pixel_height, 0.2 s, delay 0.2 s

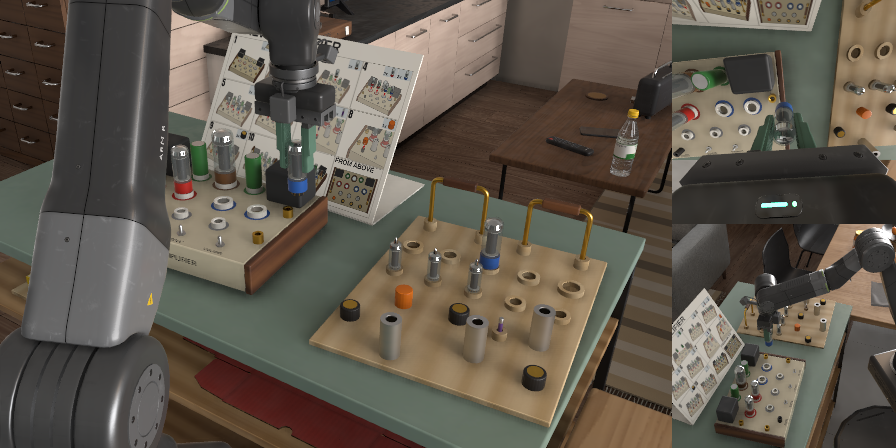R -56 449 981, 1 100 -1, 89 -1 -45, 27. Base. Camera 610, 0 49 87, 100 -1 0

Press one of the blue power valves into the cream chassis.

R239145171500500501473 B500500500
